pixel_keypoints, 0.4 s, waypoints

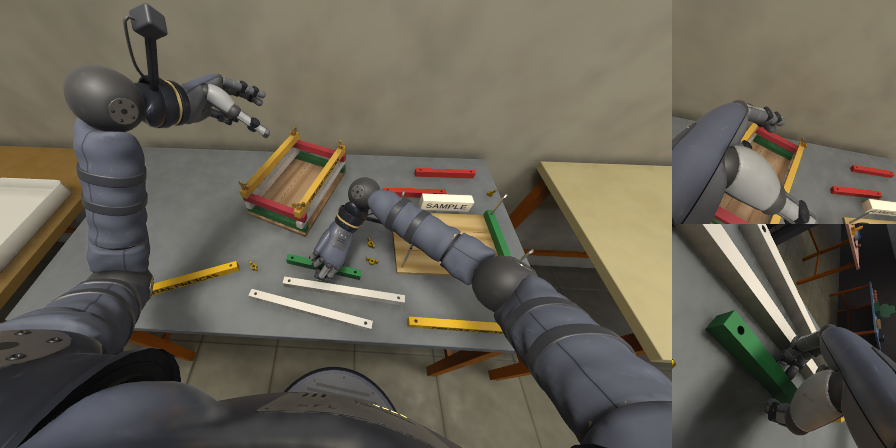R -31 107 671, -42 44 79, -24 78 -57, 29, tips 15 25 124, 24 69 125, 7 69 125, -10 40 66, -21 39 60. L -141 -206 475, 78 18 59, 25 79 -56, 96, tips 15 12 123, 23 -106 124, 6 -106 125, -10 -40 67, -22 -39 60. Base. Camera 625, 0 -59 -81

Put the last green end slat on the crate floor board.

R508534500489554488487565512t500513498i500491500m500491499r500500499l500500499 L351284500t500500500i499500500m500500500r500499500l500499501 B500500500
